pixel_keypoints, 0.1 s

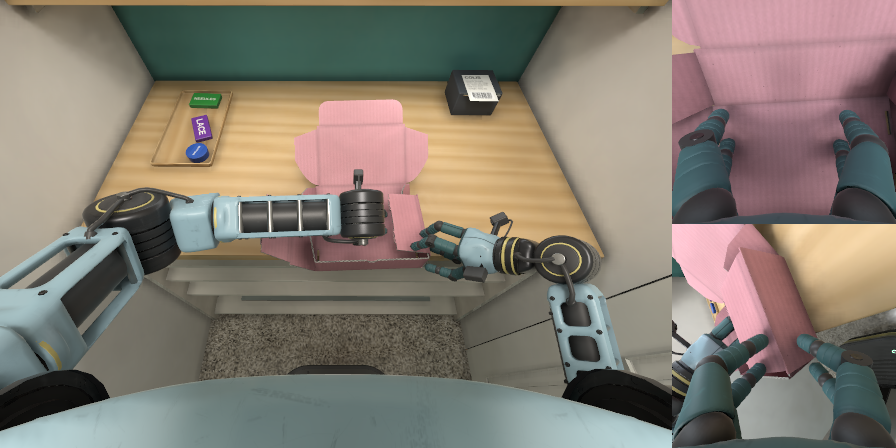R 180 49 579, -64 -1 76, 56 67 48, 28, tips 19 -23 130, 19 21 129, -19 37 131, -19 -29 131. L 41 -5 655, 1 4 100, 100 3 -1, 112, tips 19 66 131, 19 -65 131, -19 -65 131, -19 66 131. Base. Head 0 60. Camera 586, 0 -51 -86

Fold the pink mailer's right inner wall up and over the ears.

R657523515589523508598539502t500505500i500496500m500495500r500511499 L520494511546498509488496509t500500501i500499500m500501501r500500500 B500500500
